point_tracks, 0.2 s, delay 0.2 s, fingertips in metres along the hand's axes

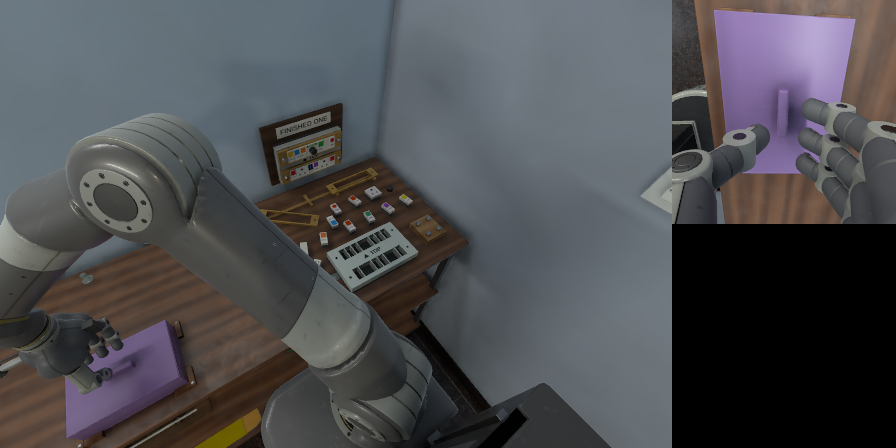R -507 297 655, -2 61 79, -51 -69 52, 27, tips 0 -26 176, 30 24 178, 0 24 178, -30 24 178. Base. Camera 843, 0 -64 -76
0: (62.2, 344.0, 0.560)
1: (101.5, 370.8, 0.643)
2: (99.1, 350.9, 0.667)
3 thumb: (0.000, -0.026, 0.176)
4 index: (0.030, 0.024, 0.178)
5 middle: (0.000, 0.024, 0.178)
6 ring: (-0.030, 0.024, 0.178)
base: (0.000, 0.000, 0.000)

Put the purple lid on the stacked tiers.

0: (63.3, 340.4, 0.521)
1: (105.5, 375.0, 0.597)
2: (102.0, 343.3, 0.633)
3 thumb: (0.000, -0.038, 0.176)
4 index: (0.030, 0.035, 0.178)
5 middle: (0.000, 0.035, 0.178)
6 ring: (-0.030, 0.035, 0.178)
